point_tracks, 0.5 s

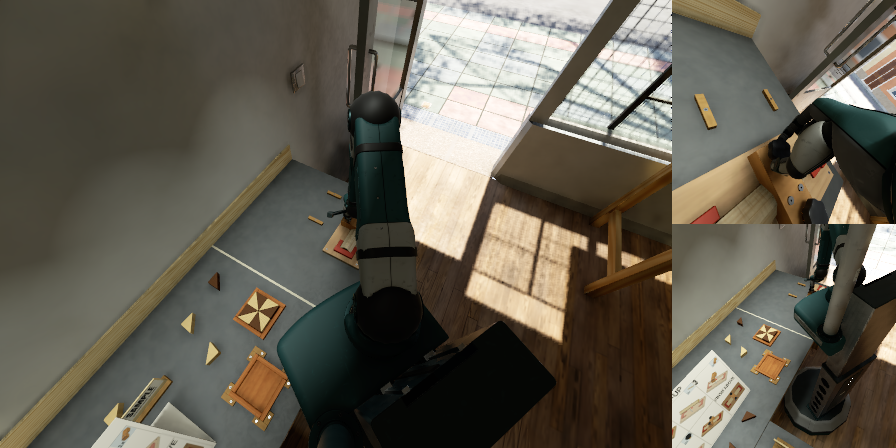R 45 -40 1064, -6 53 85, 3 -85 53, 17, tips 7 23 124, 15 65 125, 6 45 62. Base. Head -31 58. Camera 958, 0 -53 -85
0: (349.2, 194.2, 0.962)
1: (346.1, 216.7, 1.054)
2: (346.2, 209.1, 1.073)
3: (0.007, 0.023, 0.124)
4: (0.015, 0.065, 0.125)
5: (0.006, 0.045, 0.062)
base: (0.000, 0.000, 0.000)
head: (-0.543, 1.006)

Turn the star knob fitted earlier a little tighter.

0: (359.8, 199.7, 0.957)
1: (346.5, 215.0, 1.057)
2: (348.6, 211.0, 1.067)
3: (0.029, 0.055, 0.112)
4: (0.020, 0.040, 0.116)
5: (0.006, 0.044, 0.063)
